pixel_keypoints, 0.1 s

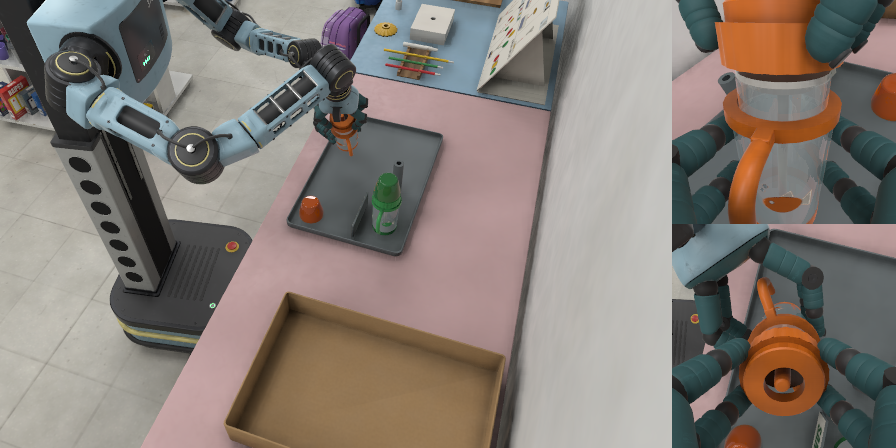R 15 -241 1324, 9 25 96, 99 5 -11, 42, tips 19 -29 130, 19 29 131, -19 30 131, -19 -29 131. L 20 -224 1401, 44 89 -15, -90 44 -2, 51, tips 19 33 131, 19 -35 131, -19 -33 131, -19 32 131. Base. Camera 1060, -1 -64 -77

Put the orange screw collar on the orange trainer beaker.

R505314501496342501517344504t500512497i500481495m500480494r500519494 L486296500497367500517352500t500471492i500547479m500546478r500456480 B500500500
